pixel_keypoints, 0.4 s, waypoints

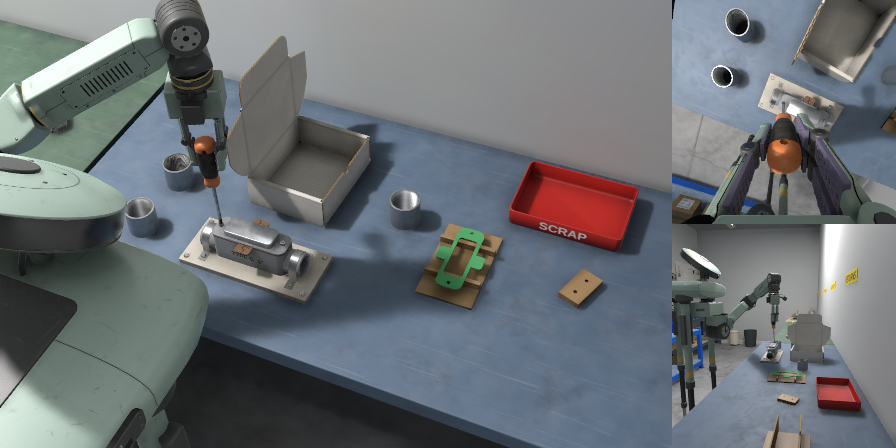R -205 -112 1515, 5 69 73, 100 -2 -5, 31. Base. Camera 1249, -5 -69 -72

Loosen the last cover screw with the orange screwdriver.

R362306503369400499377389507 B500500500
